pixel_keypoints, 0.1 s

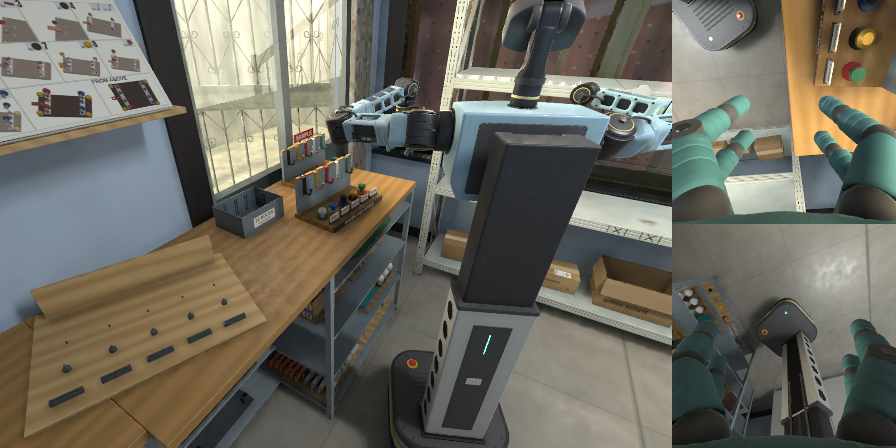R 790 -225 1158, 0 86 52, 65 39 -65, 112, tips 19 -66 131, 19 66 131, -19 66 131, -19 -66 131. L 249 -292 1279, 0 85 53, -80 -32 51, 59, tips 19 38 131, 19 -38 131, -19 -38 131, -19 38 131. Base. Camera 676, 0 -86 -52

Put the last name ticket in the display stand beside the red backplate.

R734352500i500500500m500500500r500500500 L570333488556379488576384487t500500500i500500500m500500500r500500500 B500500500
